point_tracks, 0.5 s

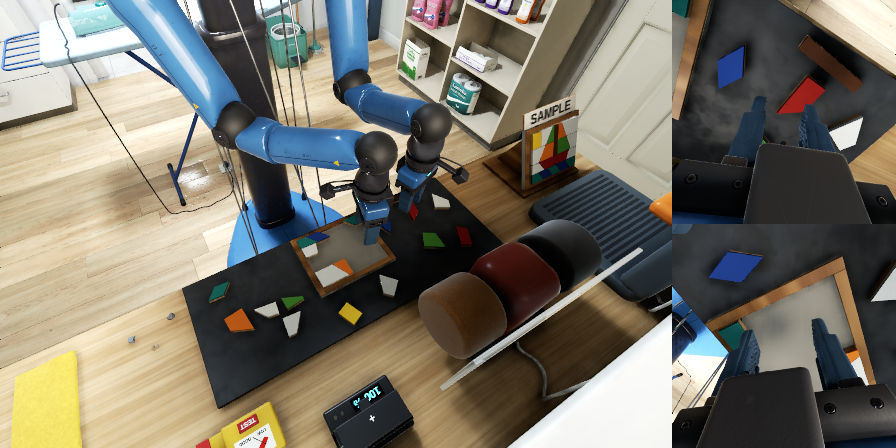R 69 11 746, 0 60 80, 24 78 -58, 53. L 179 -55 795, 0 60 80, 67 -59 45, 35. Base. Camera 1449, 0 -60 -80
0: (369.8, 192.3, 0.650)
1: (360.7, 215.5, 0.768)
2: (370.1, 240.8, 0.725)
10: (419.0, 163.4, 0.699)
11: (415.0, 194.1, 0.807)
12: (402.1, 206.8, 0.782)
base: (0.000, 0.000, 0.000)

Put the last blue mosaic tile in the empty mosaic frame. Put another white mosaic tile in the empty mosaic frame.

0: (395.6, 241.6, 0.593)
1: (390.4, 258.6, 0.711)
2: (383.7, 288.4, 0.668)
10: (395.6, 177.3, 0.691)
11: (394.7, 206.4, 0.800)
12: (381.0, 219.6, 0.775)
